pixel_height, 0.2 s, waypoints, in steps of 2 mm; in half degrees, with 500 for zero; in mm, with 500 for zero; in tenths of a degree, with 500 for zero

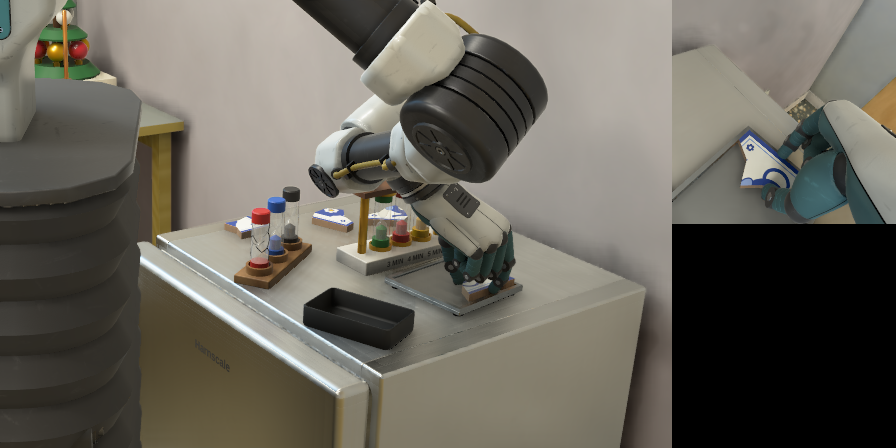R 196 493 1178, 14 96 26, 88 0 -48, 18, tips 16 23 124, 15 67 126, 6 45 63, -11 43 56, -22 42 51. Base. Camera 1251, 2 34 94, 100 -5 0

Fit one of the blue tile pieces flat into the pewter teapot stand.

R477278379500500500499t500499500i500501500m500500500r500500500l500500500
